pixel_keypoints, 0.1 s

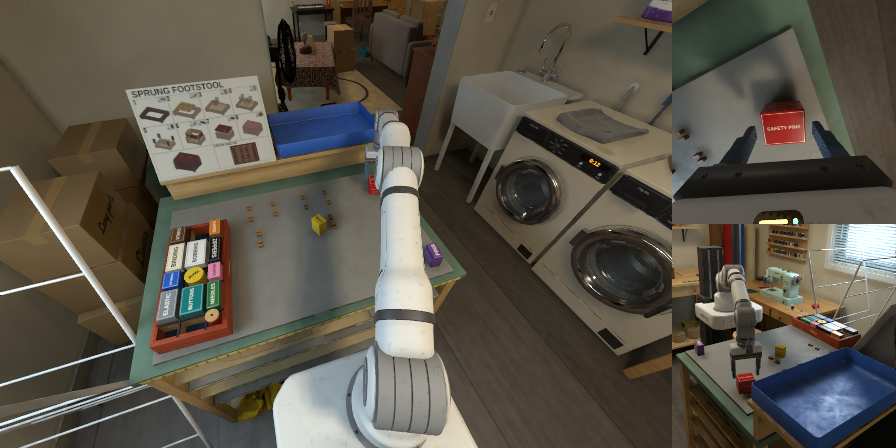R 165 -189 1036, 0 67 74, 100 1 -1, 79. Base. Camera 715, 0 -68 -73

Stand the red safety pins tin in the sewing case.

R545390507 B500500500
